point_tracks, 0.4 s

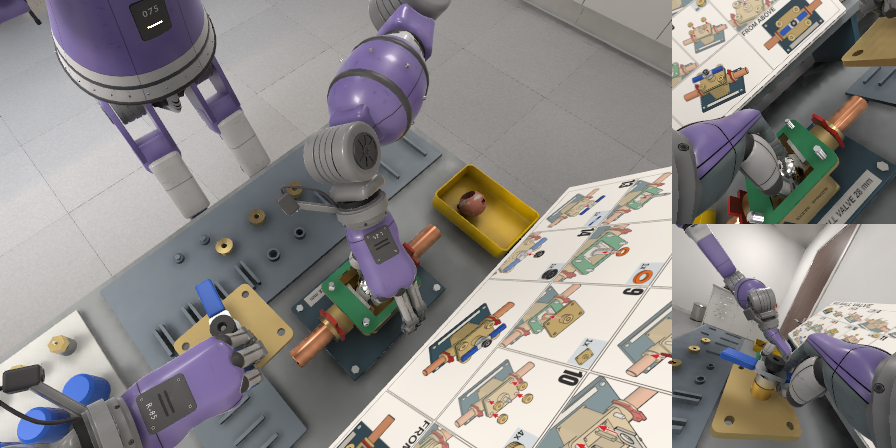R -101 145 449, 31 11 94, 81 -56 -20, 0, tips 16 45 121, 24 52 124, 5 41 119, -11 43 56. L 59 103 576, 7 52 85, -48 -73 49, 49, tips 13 -15 125, 18 -51 125, 4 -106 125, -12 -107 122. Base. Camera 605, -2 -48 -88
0: (171.2, 380.0, 0.336)
1: (239.1, 356.0, 0.451)
2: (252.6, 347.3, 0.447)
3: (0.016, 0.045, 0.121)
4: (0.024, 0.052, 0.124)
5: (0.005, 0.041, 0.119)
6: (-0.011, 0.043, 0.056)
10: (377.2, 256.8, 0.474)
11: (363.4, 275.7, 0.592)
12: (388.7, 314.2, 0.559)
13: (0.013, -0.015, 0.125)
14: (0.018, -0.051, 0.125)
15: (0.004, -0.106, 0.125)
16: (-0.012, -0.107, 0.122)
base: (0.000, 0.000, 0.000)

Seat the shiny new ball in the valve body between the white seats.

0: (169.9, 380.0, 0.333)
1: (238.0, 355.3, 0.448)
2: (251.6, 346.6, 0.444)
3: (0.018, 0.071, 0.108)
4: (0.017, 0.030, 0.112)
5: (0.004, 0.033, 0.112)
6: (-0.011, 0.044, 0.056)
10: (377.7, 255.1, 0.472)
11: (366.3, 278.4, 0.587)
12: (386.3, 308.7, 0.561)
13: (0.014, -0.024, 0.124)
14: (0.018, -0.046, 0.124)
